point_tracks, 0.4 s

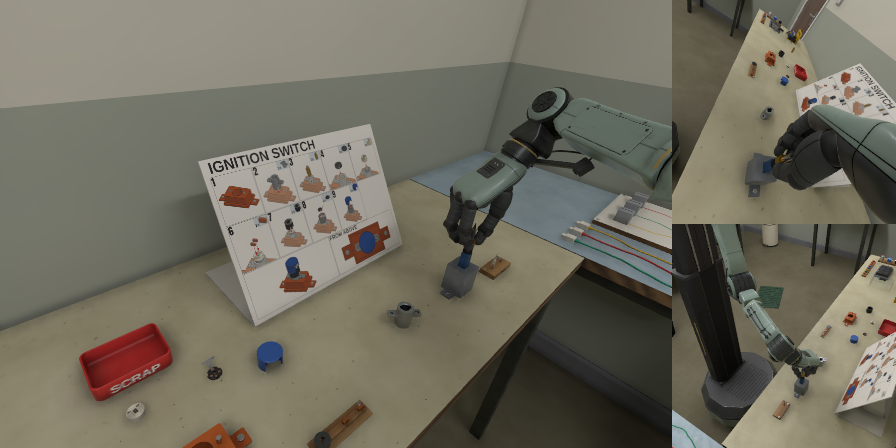R 268 29 720, -1 84 55, -96 15 -25, 9, tips 20 42 148, 30 70 149, 7 71 150, -14 51 68. Base. Camera 508, 7 -85 -52
0: (486.1, 182.8, 0.654)
1: (477.8, 236.4, 0.724)
2: (465.1, 238.8, 0.716)
3: (0.020, 0.042, 0.148)
4: (0.030, 0.070, 0.149)
5: (0.007, 0.071, 0.150)
6: (-0.014, 0.051, 0.068)
base: (0.000, 0.000, 0.000)

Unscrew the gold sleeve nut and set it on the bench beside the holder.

0: (487.4, 182.9, 0.652)
1: (472.1, 234.5, 0.727)
2: (469.4, 239.5, 0.713)
3: (0.019, 0.053, 0.145)
4: (0.030, 0.066, 0.148)
5: (0.007, 0.066, 0.147)
6: (-0.014, 0.052, 0.068)
